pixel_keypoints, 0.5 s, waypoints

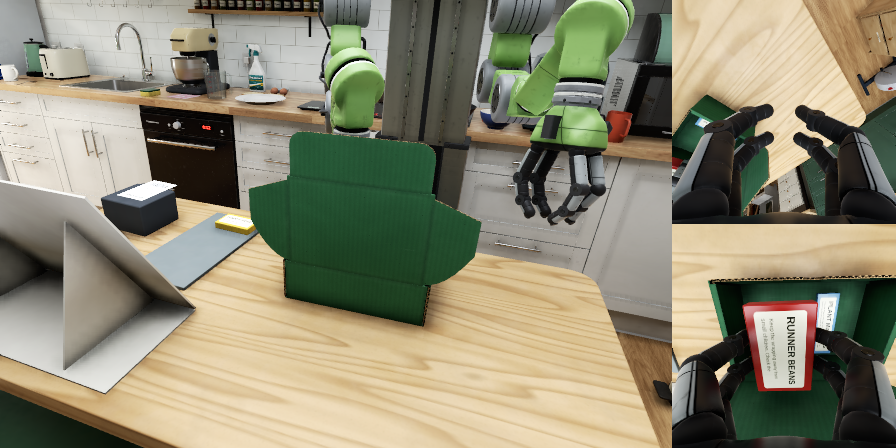R 20 6 748, -3 90 44, 96 15 -25, 64, tips 19 -42 147, 18 38 146, -18 39 146, -18 -41 147. L 315 -18 611, -10 96 25, 45 27 -85, 23, tips 18 20 146, 18 -20 147, -18 -20 147, -18 20 147. Base. Camera 1309, 3 -90 -44

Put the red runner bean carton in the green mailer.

R511473550491555544525565550t500513498i500477495m500476495r500528494 L731356500726485497698474503i500500500m500500500r500500500 B500500500
